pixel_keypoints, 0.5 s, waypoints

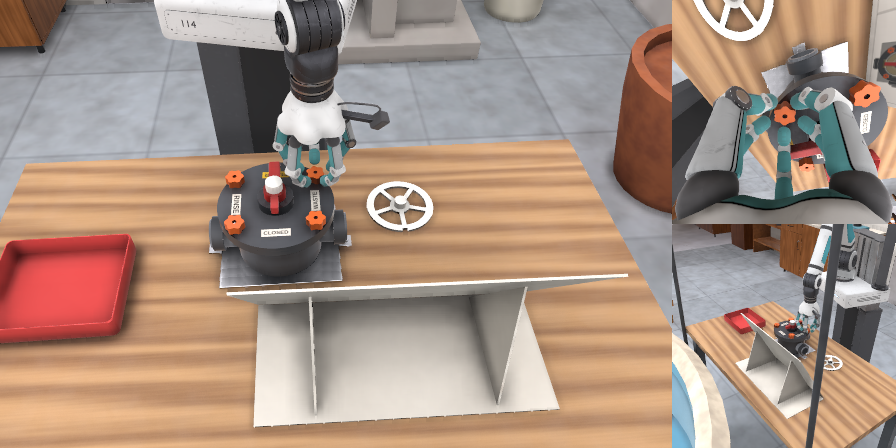R -33 -89 853, 0 65 76, -93 27 -24, 37, tips 0 -26 146, 25 -8 146, 16 21 146, -15 21 147, -25 -8 146. Camera 724, 1 -65 -76

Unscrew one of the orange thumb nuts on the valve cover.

R476328504490425489468412519t500509500i492502500m495493500r505493500l507502500
